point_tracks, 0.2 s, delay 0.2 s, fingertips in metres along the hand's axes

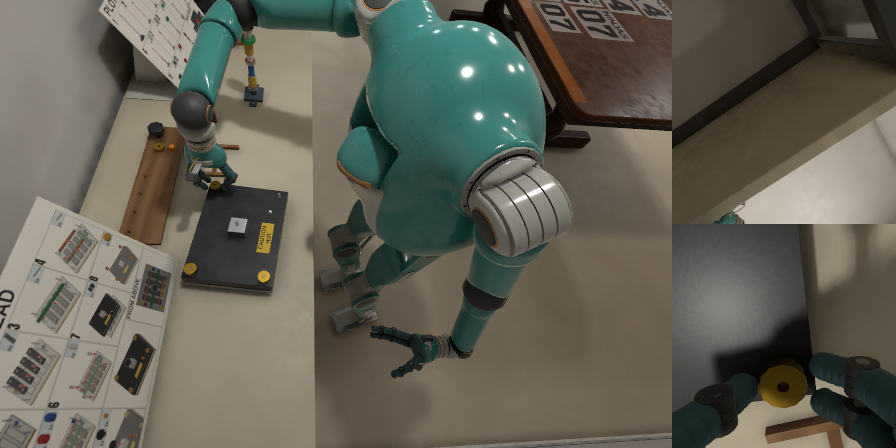R -303 -101 846, -12 48 87, -98 -19 -3, 30, tips 0 -24 146, 12 23 147, -12 23 147. L 133 341 906, -96 -3 -28, 24 42 -88, 126, tips 0 75 145, 12 -74 147, -12 -74 147. Base. Camera 1544, 12 -49 -86
0: (203.9, 150.4, 0.742)
1: (223.9, 184.5, 0.847)
2: (204.2, 180.6, 0.846)
3 thumb: (0.000, -0.024, 0.146)
4 index: (0.012, 0.023, 0.147)
5 middle: (-0.012, 0.023, 0.147)
10: (424.2, 346.9, 0.939)
11: (395.4, 372.0, 0.842)
12: (375.1, 331.2, 0.970)
13 thumb: (0.000, 0.075, 0.145)
14 index: (0.012, -0.074, 0.147)
15 middle: (-0.012, -0.074, 0.147)
base: (0.000, 0.000, 0.000)

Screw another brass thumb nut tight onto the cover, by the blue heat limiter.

0: (203.5, 150.0, 0.743)
1: (222.8, 177.4, 0.857)
2: (205.5, 187.4, 0.837)
4 index: (0.012, 0.023, 0.146)
5 middle: (-0.012, 0.022, 0.147)
